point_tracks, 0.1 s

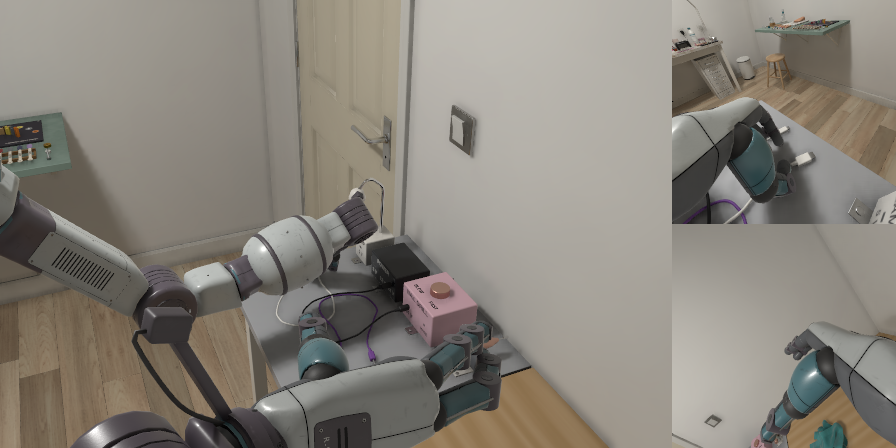R 47 94 584, 21 -26 94, 98 8 -20, 119, tips 21 -14 152, 30 130 154, 6 130 155. L -53 110 1703, 9 60 79, 99 1 -12, 14, tips 24 -34 133, 26 -83 135, 9 -54 92. Base. Camera 994, -1 -86 -51
0: (367.4, 408.1, 0.471)
1: (311.1, 326.1, 0.598)
2: (475.3, 344.3, 0.571)
3: (0.021, -0.014, 0.152)
4: (0.030, 0.130, 0.154)
5: (0.006, 0.130, 0.155)
10: (307.0, 239.4, 1.608)
11: (320.0, 268.0, 1.701)
12: (306.4, 267.7, 1.705)
13: (0.024, -0.034, 0.133)
14: (0.026, -0.083, 0.135)
15: (0.009, -0.054, 0.092)
base: (0.000, 0.000, 0.000)

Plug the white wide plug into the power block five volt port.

0: (367.6, 408.0, 0.472)
1: (311.3, 326.0, 0.598)
2: (475.5, 344.2, 0.571)
10: (307.6, 239.6, 1.609)
11: (320.6, 268.2, 1.702)
12: (306.8, 267.9, 1.706)
14: (0.025, -0.083, 0.135)
base: (0.000, 0.000, -0.001)
